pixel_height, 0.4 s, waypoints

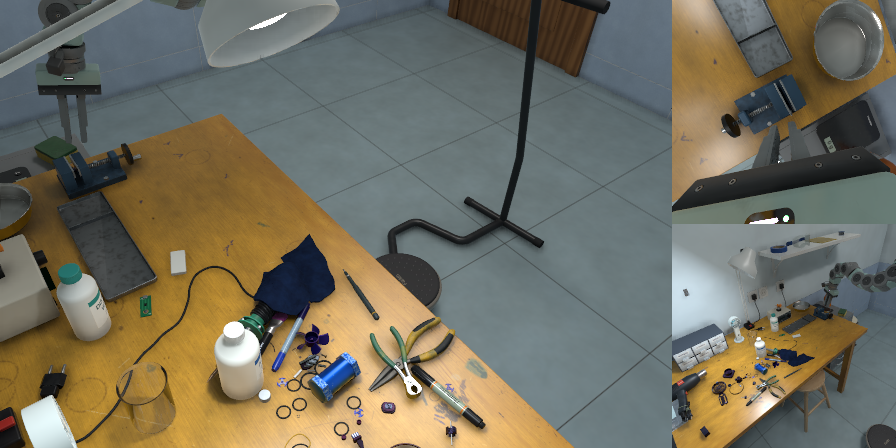R -526 666 1001, -12 98 -16, -92 -17 -34, 17. Base. Camera 749, 1 67 74, 100 -1 0

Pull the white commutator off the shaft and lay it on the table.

R062143073511462486500 B500500500
